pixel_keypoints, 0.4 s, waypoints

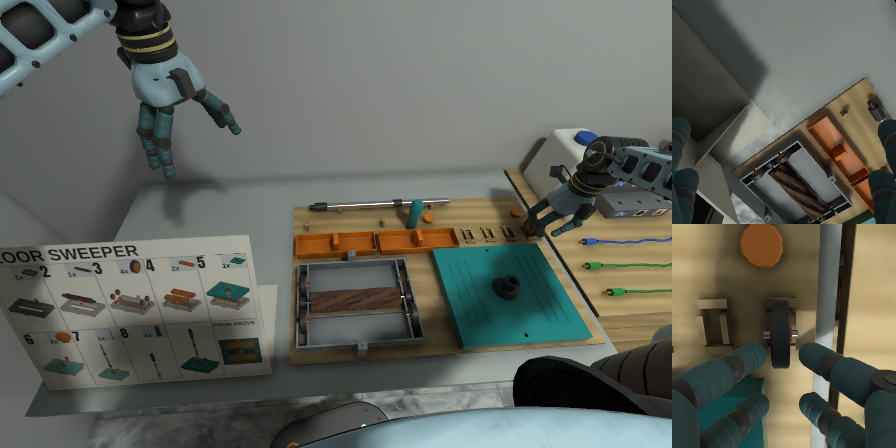R 520 7 698, 0 61 79, 100 -5 4, 19, tips 19 -18 130, 19 17 131, -19 18 131, -19 -18 131. L -228 -132 459, 0 61 79, 57 -65 50, 112, tips 19 66 131, 19 -66 131, -19 -66 131, -19 66 131. Base. Camera 622, 0 -61 -79

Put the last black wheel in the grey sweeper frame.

R737455510699505509710505508t500504500i500492500m500494500r500506500 B500500500
